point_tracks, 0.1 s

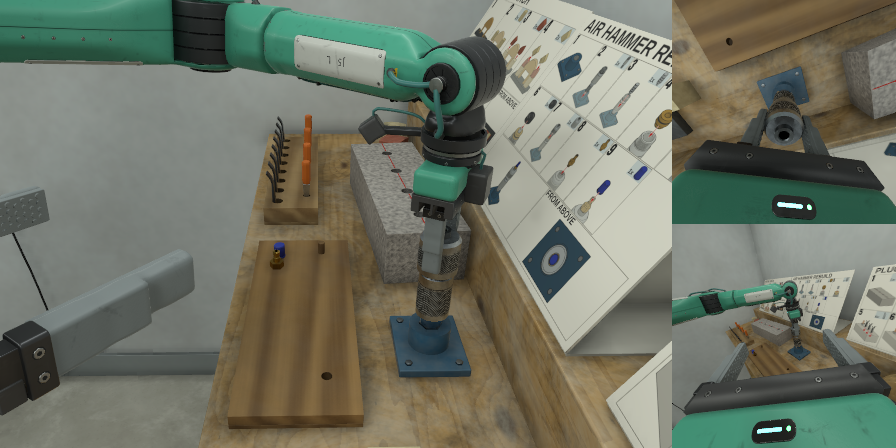R -127 9 284, 56 -33 76, 83 28 -48, 110. L 124 32 663, -2 88 48, 46 -42 78, 49. Base. Camera 498, 1 -88 -48
0: (-222.0, 361.8, 0.192)
1: (17.7, 206.2, 0.315)
2: (174.8, 282.1, 0.252)
10: (450.3, 156.2, 0.605)
11: (447.1, 237.0, 0.689)
12: (429.4, 263.4, 0.636)
base: (0.000, 0.000, 0.000)

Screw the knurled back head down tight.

0: (-223.2, 361.9, 0.192)
1: (17.0, 206.2, 0.315)
2: (174.0, 281.9, 0.252)
10: (450.6, 154.6, 0.604)
11: (448.6, 234.0, 0.692)
12: (428.4, 264.1, 0.631)
